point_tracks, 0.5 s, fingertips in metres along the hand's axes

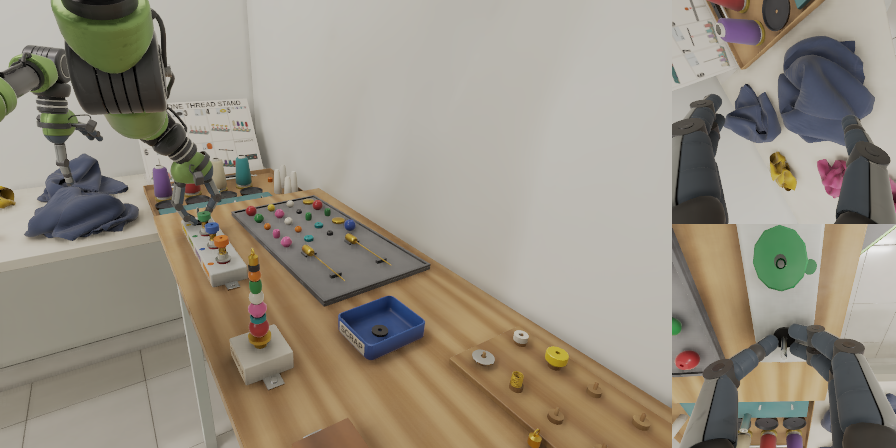R -321 -18 959, -1 91 41, -84 21 -50, 11, tips 0 -15 145, 12 13 145, -12 13 146. L -648 -171 1050, -5 53 84, -10 84 -54, 126, tips 0 75 145, 12 -74 147, -12 -74 147. Base. Camera 419, 1 -92 -40
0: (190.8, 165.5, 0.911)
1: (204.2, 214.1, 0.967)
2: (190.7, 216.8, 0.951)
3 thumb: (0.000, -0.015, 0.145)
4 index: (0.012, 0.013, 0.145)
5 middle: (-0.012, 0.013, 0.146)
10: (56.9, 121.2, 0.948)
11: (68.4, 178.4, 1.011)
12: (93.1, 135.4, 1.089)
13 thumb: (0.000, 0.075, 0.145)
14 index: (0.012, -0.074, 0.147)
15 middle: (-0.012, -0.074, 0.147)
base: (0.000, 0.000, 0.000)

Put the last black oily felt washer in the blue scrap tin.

0: (188.6, 152.9, 0.898)
1: (199.8, 203.3, 0.952)
2: (191.1, 204.9, 0.942)
3 thumb: (0.000, -0.007, 0.143)
4 index: (0.012, 0.010, 0.144)
5 middle: (-0.012, 0.009, 0.145)
10: (56.7, 121.2, 0.948)
11: (68.3, 178.4, 1.010)
12: (93.0, 135.3, 1.088)
